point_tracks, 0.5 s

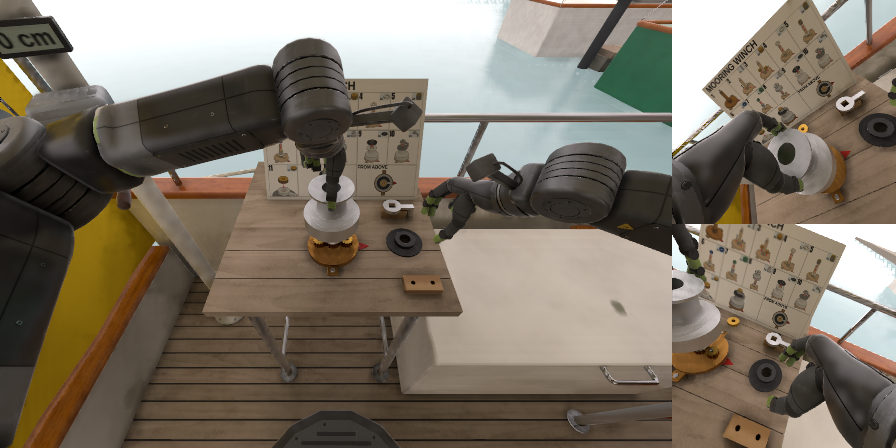R 193 -3 486, -34 63 69, 0 -74 67, 57, tips 15 11 125, 23 82 126, 6 82 125, -10 41 66, -22 40 60. L -8 -69 455, 0 68 74, 0 74 -68, 78, tips 15 -2 125, 23 -95 127, 7 -94 125, -10 -43 56, -22 -41 51. Base. Head 0 38. Camera 471, 0 -68 -74
0: (479.0, 174.7, 0.403)
1: (439.0, 236.8, 0.460)
2: (428.3, 208.1, 0.512)
3: (0.015, 0.011, 0.125)
4: (0.023, 0.082, 0.126)
5: (0.006, 0.082, 0.125)
6: (-0.010, 0.041, 0.066)
7: (-0.022, 0.040, 0.060)
10: (329.6, 121.5, 0.367)
11: (330.6, 203.5, 0.422)
12: (331.0, 169.6, 0.488)
13: (0.015, -0.002, 0.125)
14: (0.023, -0.095, 0.127)
15: (0.007, -0.094, 0.125)
16: (-0.010, -0.043, 0.056)
17: (-0.022, -0.041, 0.051)
base: (0.000, 0.000, 0.000)
head: (0.002, 0.671)

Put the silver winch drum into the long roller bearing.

0: (478.9, 174.6, 0.403)
1: (439.0, 236.9, 0.460)
2: (428.3, 208.0, 0.512)
5: (0.006, 0.082, 0.126)
7: (-0.021, 0.039, 0.059)
10: (329.8, 128.3, 0.373)
11: (331.2, 205.1, 0.434)
12: (331.5, 176.1, 0.490)
13: (0.017, -0.047, 0.119)
14: (0.021, -0.078, 0.128)
15: (0.006, -0.067, 0.120)
16: (-0.010, -0.044, 0.055)
17: (-0.021, -0.041, 0.051)
head: (0.005, 0.672)
